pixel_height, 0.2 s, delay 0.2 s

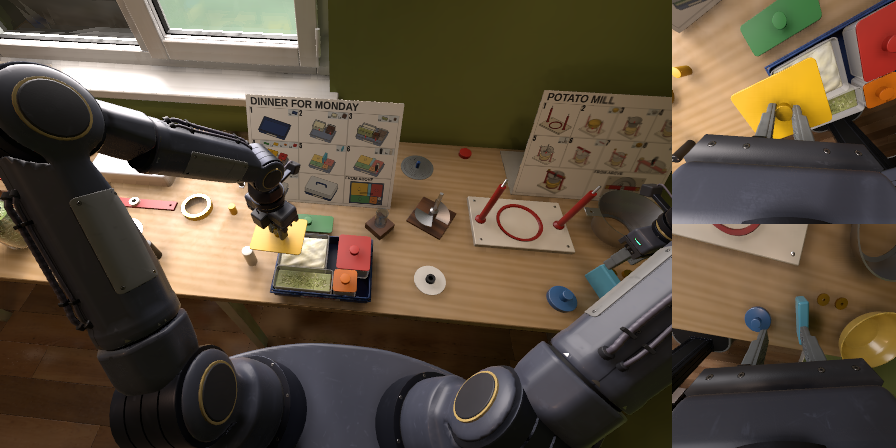R 635 647 319, 0 100 0, 98 0 20, 46. L -140 662 407, 0 100 1, 79 1 -61, 23. Base. Head 5 57. Camera 798, 0 84 54, 100 0 0

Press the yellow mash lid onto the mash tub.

R622260152 L300236112500495499477 B500500500 E501500
